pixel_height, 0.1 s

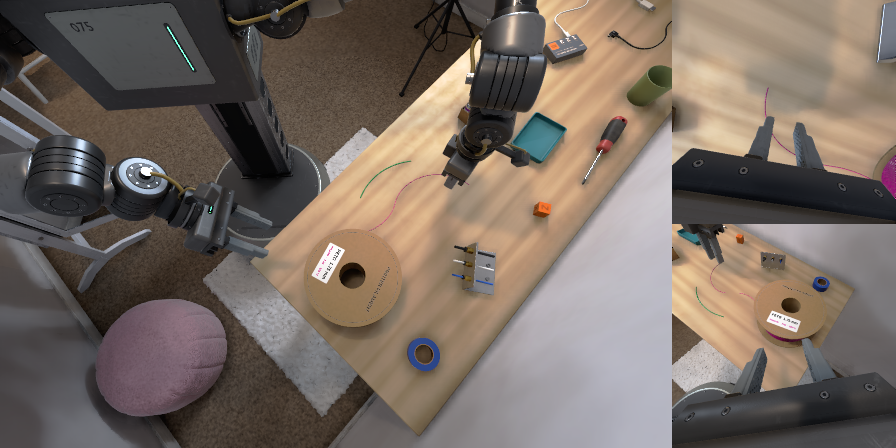R -173 549 167, 71 68 -17, 2 -25 -97, 50. L 221 664 336, -1 100 0, -59 -1 -81, 28. Camera 717, -7 94 33, 100 7 0

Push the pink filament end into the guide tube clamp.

R272237157505517490500 L459172035500486500500
